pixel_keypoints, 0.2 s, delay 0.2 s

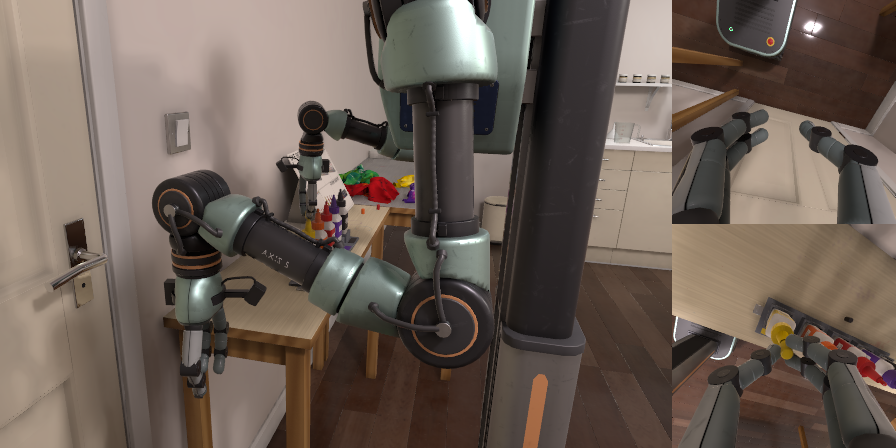R -69 -33 1230, -6 93 37, -23 -37 90, 3, tips 0 -11 145, 12 10 147, -12 8 147. L -174 198 648, -2 96 28, -3 28 -96, 34, tips 0 26 145, 12 -25 146, -12 -25 146. Base. Camera 513, 2 -96 -28

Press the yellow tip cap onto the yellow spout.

R474414502473485505471482499t500507497i500494498m500495498 L363597500362741497374703503t500501500i500500500m500500500 B500500500
